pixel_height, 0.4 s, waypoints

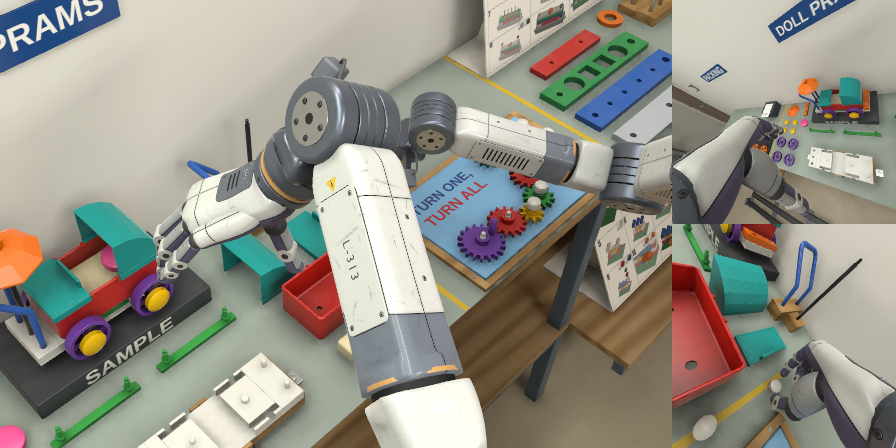R 49 1044 1004, 0 100 0, -97 0 24, 16, tips 15 25 124, 15 69 125, 6 43 74, -10 40 66, -22 39 60. L -91 655 560, 0 100 0, 100 0 -9, 96, tips 15 12 123, 21 -106 124, 4 -106 125, -13 -107 122, -28 -104 102. Base. Camera 1074, 1 73 68, 100 -1 0

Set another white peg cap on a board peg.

R357214015500500500490t500506500i500491500m500500500r500500500l500500500 L233258420 B500500500
